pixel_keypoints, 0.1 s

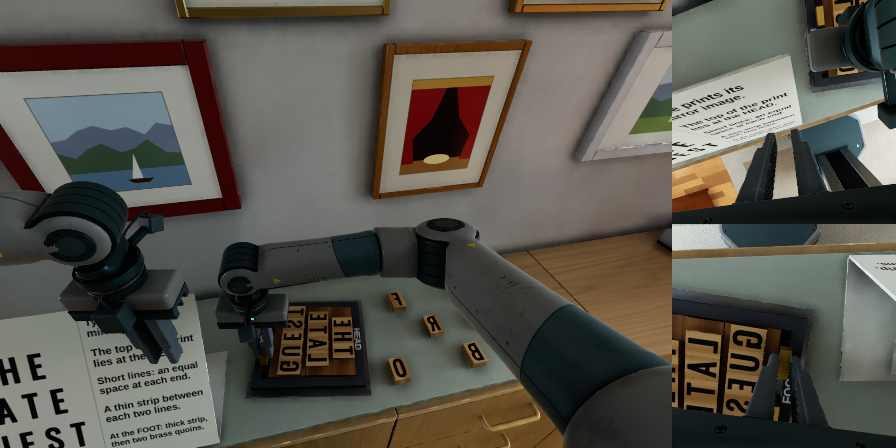R -158 277 689, 0 78 62, -100 1 -2, 15. L -268 202 493, 0 78 62, 100 -1 2, 20. Base. Camera 719, 1 -78 -62

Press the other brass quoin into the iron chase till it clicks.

R422644519436692516423692516 L299619500342690500316691500 B500500500
